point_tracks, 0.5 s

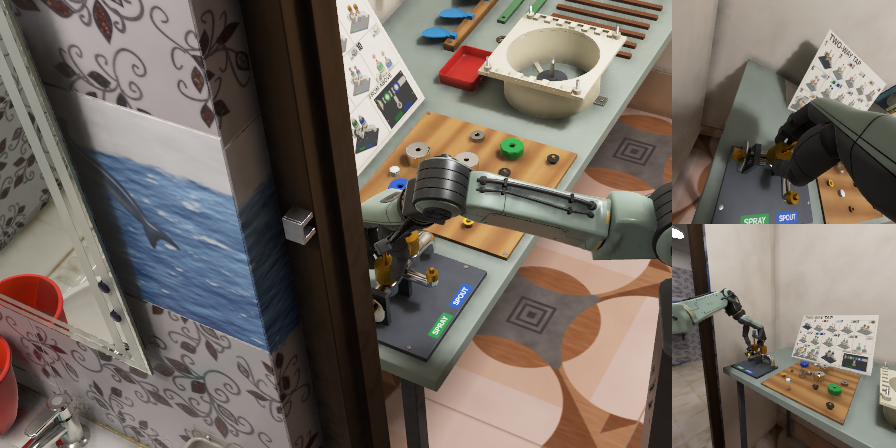R 78 62 1743, 10 72 69, -58 -52 63, 25, tips 18 34 148, 32 78 150, 8 79 149, -13 52 68. Camera 1347, -10 -72 -68
0: (379.6, 206.6, 1.661)
1: (394.2, 270.8, 1.729)
2: (376.5, 255.2, 1.757)
3: (0.018, 0.034, 0.148)
4: (0.032, 0.078, 0.150)
5: (0.008, 0.079, 0.149)
6: (-0.013, 0.052, 0.068)

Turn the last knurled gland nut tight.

0: (378.1, 206.1, 1.661)
1: (387.7, 268.8, 1.732)
2: (380.9, 256.1, 1.754)
3: (0.030, 0.082, 0.124)
4: (0.027, 0.053, 0.140)
5: (0.007, 0.055, 0.138)
